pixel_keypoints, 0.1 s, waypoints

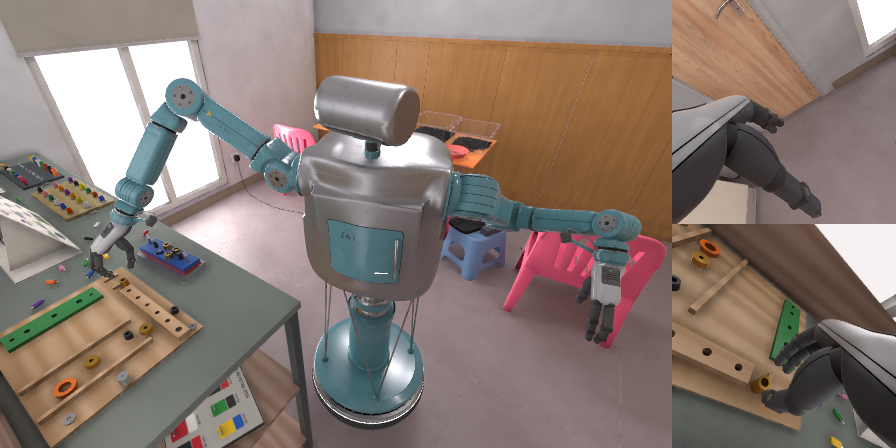R -598 124 917, 0 83 55, -74 37 -56, 35, tips 16 22 124, 23 71 125, 6 71 126. L 588 219 782, 2 83 56, 33 -53 78, 96, tips 15 12 123, 21 -106 124, 4 -106 125. Base. Camera 676, -1 -83 -56

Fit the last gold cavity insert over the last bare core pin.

R266514501293562498274573505t500500500i500500500m500500500 L769581500 B500500500
